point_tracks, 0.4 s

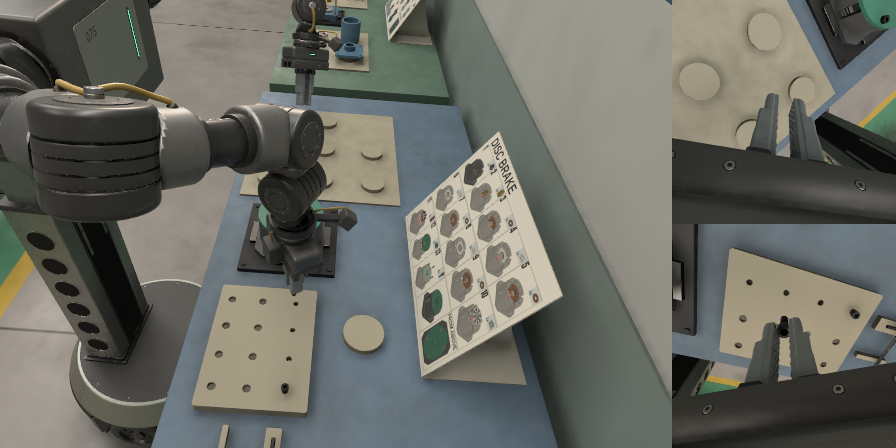R -71 98 778, -6 72 70, 45 64 -62, 11. L -79 -304 1138, -8 95 32, -72 17 -67, 12. Base. Camera 769, 6 -71 -70
0: (292.2, 230.7, 0.695)
1: (288.9, 274.5, 0.788)
2: (296.3, 287.9, 0.769)
10: (305.5, 47.2, 1.100)
11: (297.6, 99.2, 1.127)
12: (307.7, 99.3, 1.149)
base: (0.000, 0.000, 0.000)

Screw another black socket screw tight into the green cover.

0: (301.5, 186.3, 0.768)
1: (295.6, 235.0, 0.854)
2: (305.8, 238.1, 0.850)
10: (305.6, 47.1, 1.100)
11: (297.7, 99.1, 1.127)
12: (307.8, 99.3, 1.149)
